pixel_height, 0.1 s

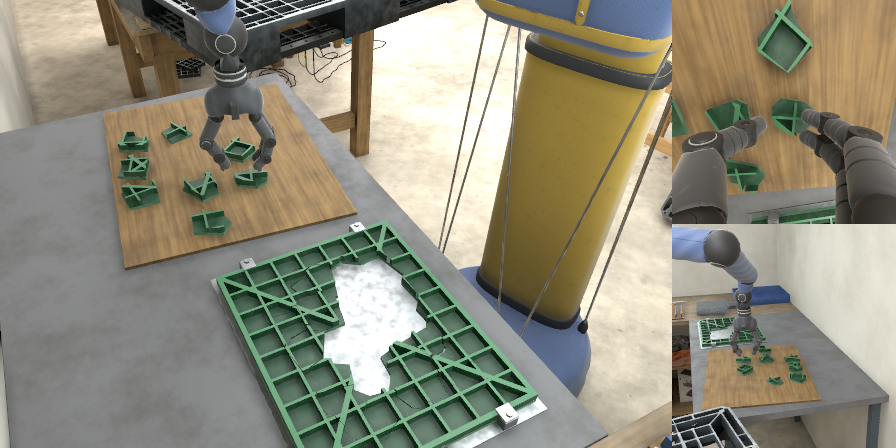R -195 690 1008, 0 100 0, 98 0 17, 44, tips 0 -34 177, 15 32 178, -15 32 178. Base. Camera 754, 0 65 76, 100 0 0

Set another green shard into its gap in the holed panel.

R241159062500500500501t500500500i500500500m500501500 B500500500
